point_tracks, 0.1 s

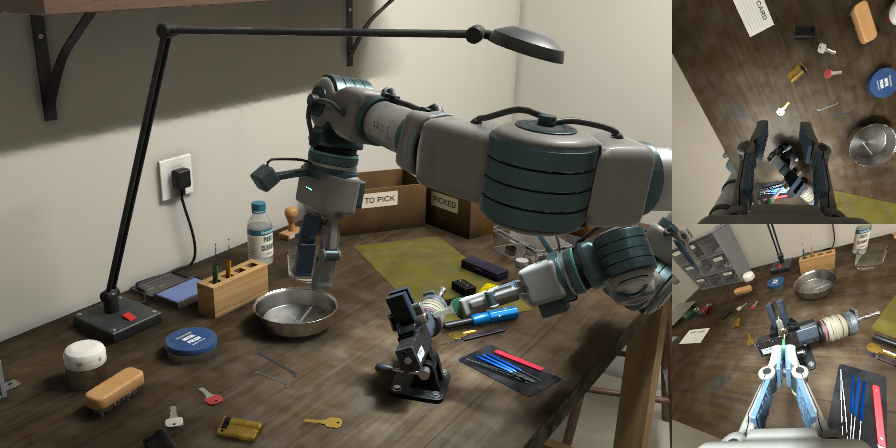R 196 116 1073, -84 34 41, 42 -6 91, 2. L -30 62 969, -18 96 22, -50 -28 82, 40. Base. Camera 1471, -1 -94 -33
0: (551.7, 277.5, 1.023)
1: (469.3, 305.1, 1.062)
2: (473.2, 302.6, 1.083)
10: (327.8, 180.7, 0.942)
11: (300.9, 263.0, 0.994)
12: (322.8, 278.6, 0.944)
base: (0.000, 0.000, 0.000)

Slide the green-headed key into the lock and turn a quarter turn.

0: (547.8, 279.0, 1.027)
1: (465.7, 306.0, 1.066)
2: (469.1, 303.8, 1.085)
10: (327.9, 180.7, 0.943)
11: (300.9, 263.0, 0.994)
12: (322.8, 278.5, 0.944)
